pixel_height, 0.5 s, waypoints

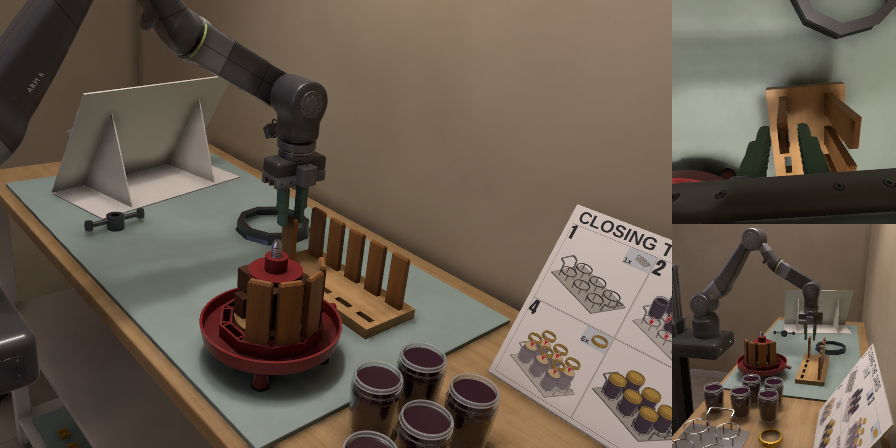R -37 473 1078, 0 100 0, 75 0 66, 28. Base. Camera 600, 4 40 91, 99 -10 0

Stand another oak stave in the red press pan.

R290219123500500500500 B500500500
